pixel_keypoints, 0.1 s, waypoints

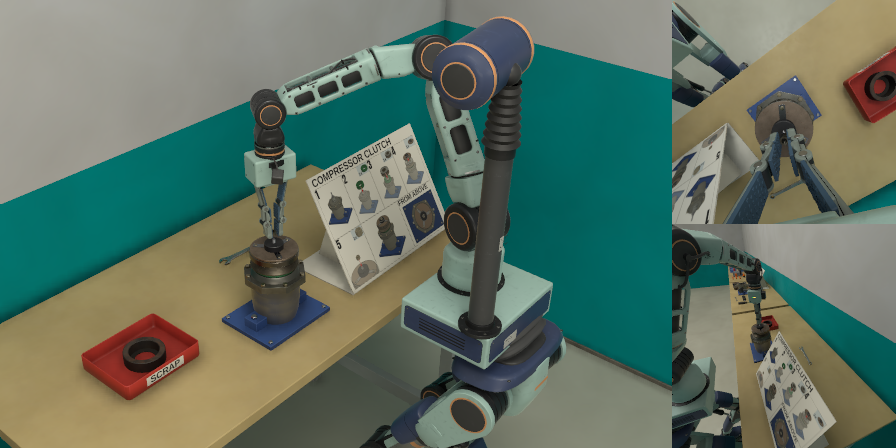R -138 7 1938, 0 86 51, -87 25 -43, 12. Base. Camera 1259, 1 -85 -52

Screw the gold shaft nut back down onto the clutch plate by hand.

R435437503443506502432511503 B500500500
